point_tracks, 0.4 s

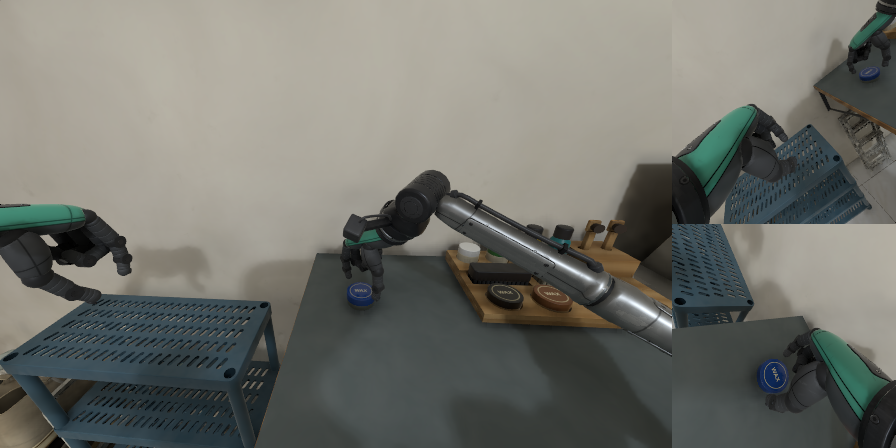R 48 112 480, 3 92 40, -57 -32 76, 43, tips 15 7 125, 15 86 126, 7 43 74, -10 40 66, -22 39 59. L -289 69 314, 20 79 58, -25 61 -75, 14, tips 15 -26 124, 15 -68 125, 6 -43 74, -10 -40 66, -21 -39 60. Base. Head 6 10. Camera 342, -2 -92 -40
0: (361.2, 224.1, 0.433)
1: (371.4, 289.9, 0.456)
2: (350.0, 273.6, 0.504)
3: (0.015, 0.007, 0.125)
4: (0.015, 0.086, 0.126)
5: (0.007, 0.043, 0.074)
6: (-0.010, 0.040, 0.066)
7: (-0.022, 0.039, 0.059)
10: (15.1, 197.1, 0.244)
11: (91.4, 289.5, 0.301)
12: (117.3, 268.1, 0.327)
13: (0.015, -0.026, 0.124)
14: (0.015, -0.068, 0.125)
15: (0.006, -0.043, 0.074)
16: (-0.010, -0.040, 0.066)
17: (-0.021, -0.039, 0.060)
base: (0.000, 0.000, 0.000)
head: (0.105, 0.174)

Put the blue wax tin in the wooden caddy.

0: (360.9, 231.4, 0.439)
1: (370.9, 295.9, 0.462)
2: (349.9, 279.2, 0.511)
5: (0.007, 0.044, 0.074)
7: (-0.021, 0.039, 0.058)
